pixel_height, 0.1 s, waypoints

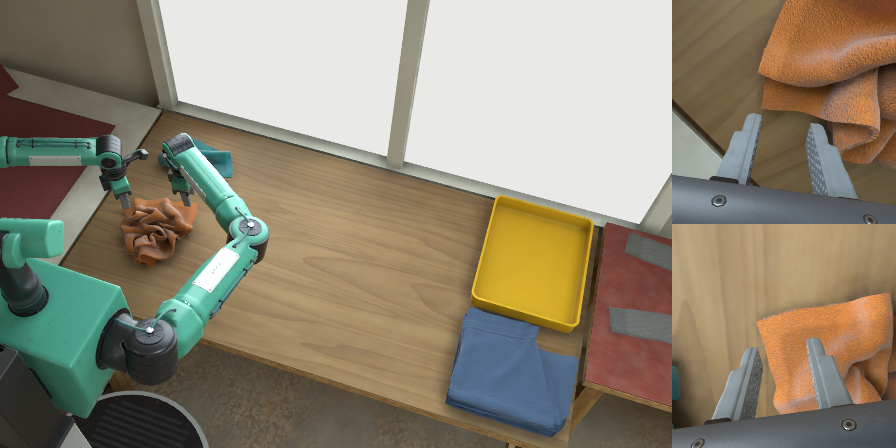R -384 1714 1343, 0 100 -1, -12 -1 -99, 36. L -573 1710 1325, -1 100 -1, 44 0 -90, 36. Base. Camera 1780, 3 81 59, 100 -3 0

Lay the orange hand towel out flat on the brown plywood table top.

R188198053500500500500 L125202055501502500500 B500500500
